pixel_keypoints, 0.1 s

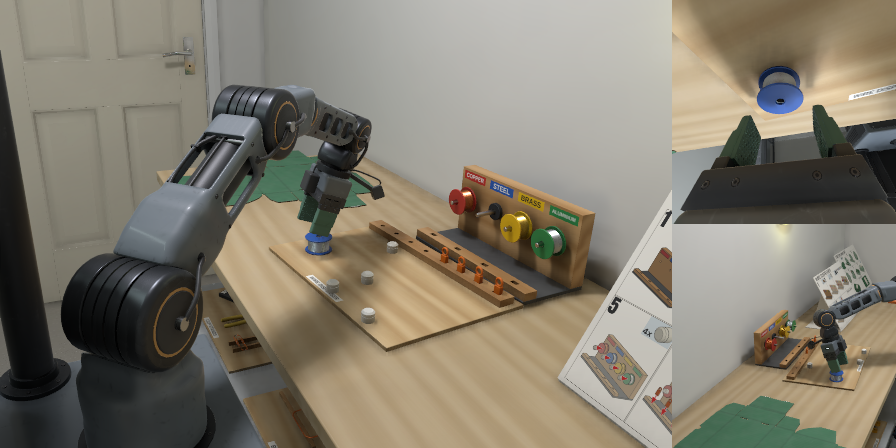R -43 -4 1216, -34 91 23, 35 35 -87, 66. Base. Camera 1314, 2 -93 -37

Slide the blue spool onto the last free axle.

R498412501470486501484509501 B500500500
